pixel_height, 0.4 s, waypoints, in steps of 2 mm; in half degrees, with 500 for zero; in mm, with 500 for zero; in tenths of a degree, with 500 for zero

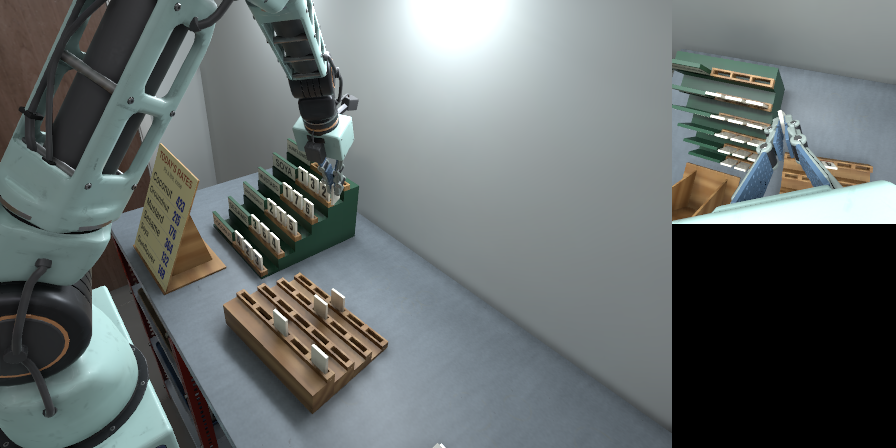R 17 440 754, 17 92 36, 91 0 -42, 5. Base. Camera 1511, 3 58 81, 100 -5 0

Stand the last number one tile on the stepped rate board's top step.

R327150554502415500495 B500500500
